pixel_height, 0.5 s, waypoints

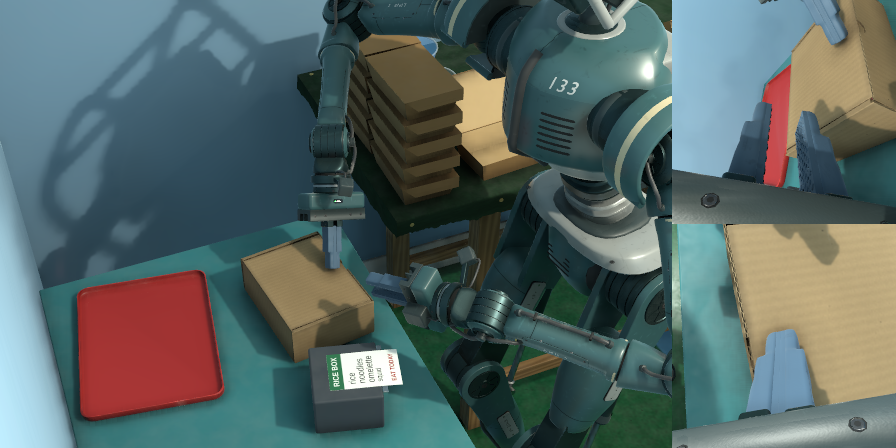R -58 1262 1419, -1 81 -59, -85 -32 -42, 0. L 19 1197 1285, -80 20 56, 30 95 9, 20. Base. Camera 1349, -3 64 77, 100 4 0

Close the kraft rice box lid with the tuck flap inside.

R317240110503499489500 L386298157500503486500 B500500500
